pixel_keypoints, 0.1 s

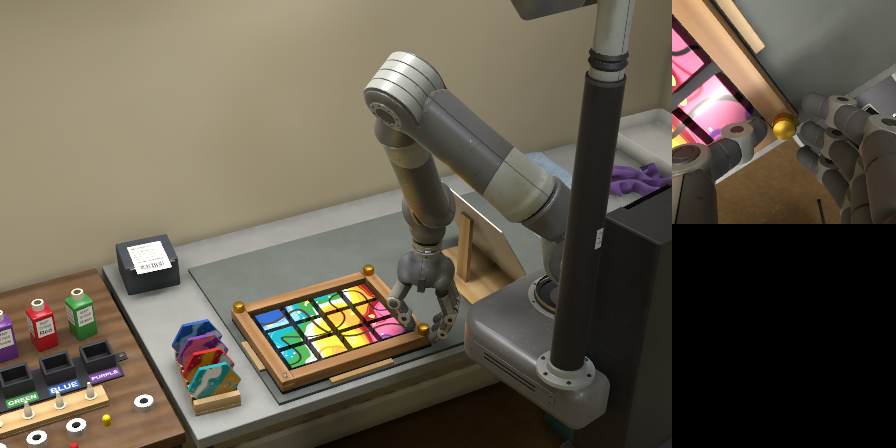R 179 201 2140, 1 85 53, 97 11 -20, 32, tips 0 -29 176, 30 25 178, 0 27 178, -30 25 178. Base. Camera 1363, -1 -85 -52

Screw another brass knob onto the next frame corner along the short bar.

R589572500576647496598642505t500500500i500501499m500500500r500501500 B500500500
